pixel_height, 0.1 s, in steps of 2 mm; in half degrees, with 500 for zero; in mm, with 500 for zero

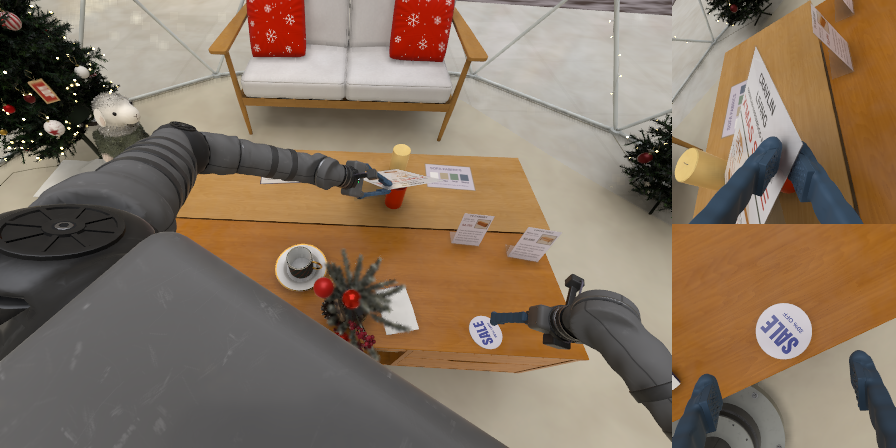R 460 712 172, 7 98 19, 94 0 -33, 110. L 159 668 592, 78 56 28, -18 63 -75, 6. Camera 1414, 0 83 56, 100 0 0

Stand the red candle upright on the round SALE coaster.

R521326351 L392189377494506500494
